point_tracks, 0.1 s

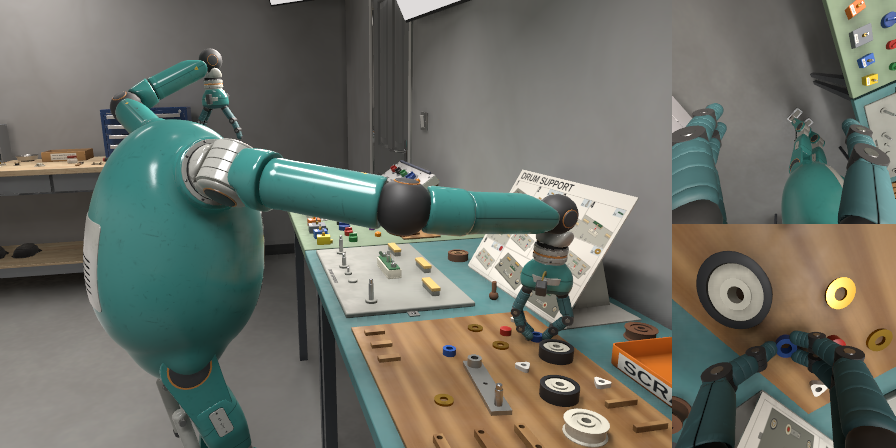R 387 208 1008, -4 96 27, -90 -15 41, 13, tips 0 -15 144, 12 14 145, -12 15 145. L -383 -292 1729, 6 96 28, 94 4 -34, 126, tips 0 75 145, 12 -74 147, -12 -74 147. Base. Camera 469, -2 -97 -24
0: (546.2, 272.8, 0.976)
1: (546.3, 333.5, 1.002)
2: (528.1, 329.5, 1.015)
3: (0.000, -0.015, 0.144)
4: (0.012, 0.014, 0.145)
5: (-0.012, 0.015, 0.145)
10: (213.9, 96.6, 1.696)
11: (238.0, 133.7, 1.705)
12: (199.4, 134.4, 1.754)
13: (0.000, 0.075, 0.145)
14: (0.012, -0.074, 0.147)
15: (-0.012, -0.074, 0.147)
base: (0.000, 0.000, 0.000)

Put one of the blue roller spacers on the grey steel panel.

0: (546.5, 269.7, 0.974)
1: (542.9, 329.8, 1.003)
2: (531.8, 327.4, 1.011)
3: (0.000, 0.000, 0.138)
4: (0.012, 0.002, 0.141)
5: (-0.012, 0.002, 0.141)
10: (214.0, 96.6, 1.696)
11: (238.0, 133.7, 1.705)
12: (199.4, 134.4, 1.754)
